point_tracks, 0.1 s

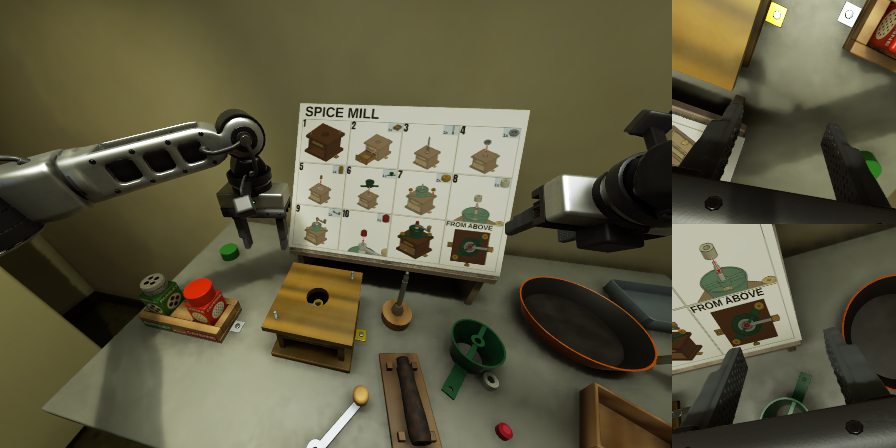R 305 10 336, 14 29 95, 97 14 -18, 61. L -142 36 453, 0 81 58, -100 -2 3, 62. Base. Camera 1270, 0 -81 -58
0: (626.9, 198.4, 0.222)
1: (508.6, 225.9, 0.343)
2: (570.3, 233.8, 0.328)
10: (252.2, 187.0, 0.383)
11: (244.9, 240.2, 0.455)
12: (285.1, 241.3, 0.452)
base: (0.000, 0.000, 0.000)

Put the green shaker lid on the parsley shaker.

0: (626.8, 198.2, 0.222)
1: (508.5, 225.7, 0.343)
2: (570.3, 233.7, 0.328)
10: (250.9, 185.6, 0.383)
11: (243.6, 239.6, 0.453)
12: (284.3, 239.5, 0.454)
